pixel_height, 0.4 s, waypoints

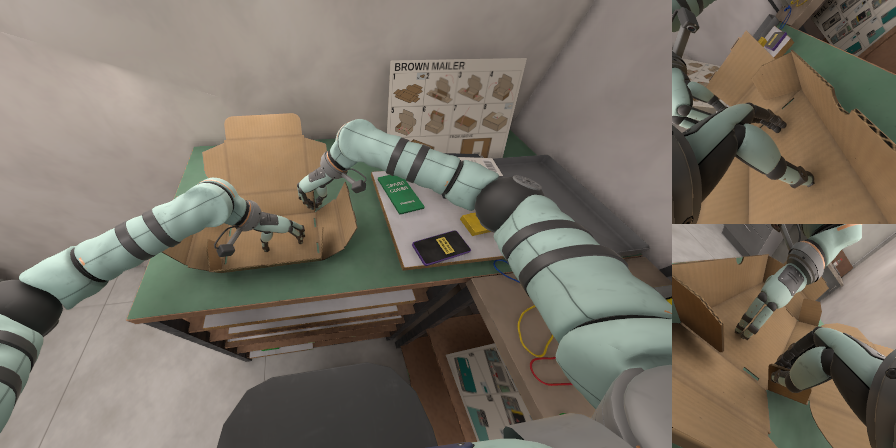R -49 443 388, 0 100 2, -100 0 -9, 0, tips 11 31 104, 17 41 104, 2 41 104. L -120 489 300, 2 100 1, -95 2 -31, 72, tips 14 3 104, 18 -80 105, 5 -82 105. Base. Head -8 44. Camera 503, 2 80 60, 100 -2 0

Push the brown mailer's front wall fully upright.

R313215043498500500501t506524488i499487493m502490495 L283245000500499500485t500496501i500500500m497501501 B500500500 E500500
